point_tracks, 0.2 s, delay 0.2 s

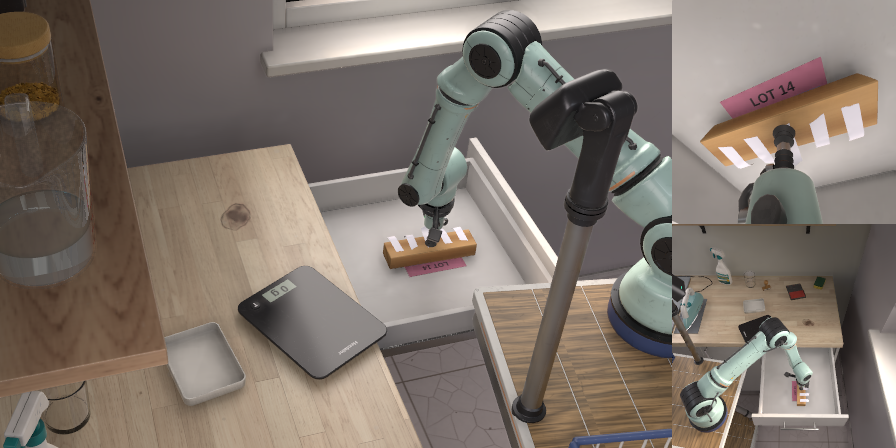R 197 41 1983, -4 75 66, -99 5 -12, 0. Camera 1369, 4 -75 -66
0: (436.1, 198.9, 1.903)
1: (434.4, 242.6, 1.984)
2: (425.0, 243.1, 1.981)

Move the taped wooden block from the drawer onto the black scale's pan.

0: (437.1, 191.5, 1.890)
1: (435.6, 235.9, 1.970)
2: (426.2, 236.5, 1.968)
